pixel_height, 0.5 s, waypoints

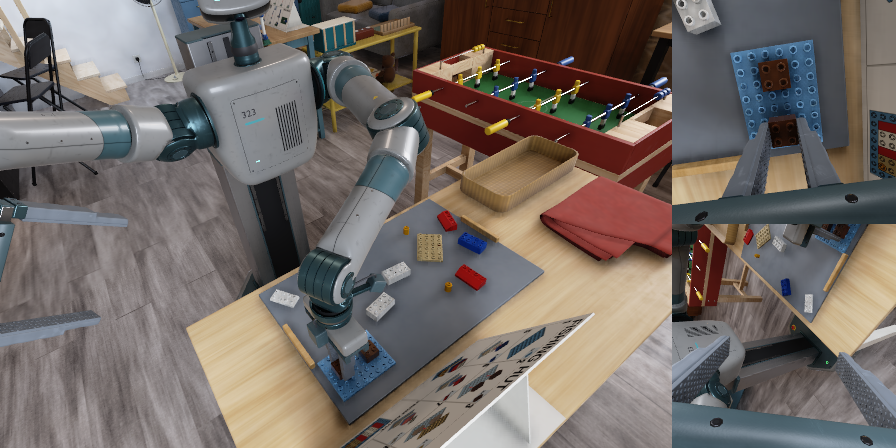R -347 346 341, 36 68 65, -39 74 -56, 128. L -54 687 378, 0 100 0, 56 0 -83, 30. Camera 732, -6 65 75, 100 10 0

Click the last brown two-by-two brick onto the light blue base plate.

R099270386500500500500 L341365039500500500488
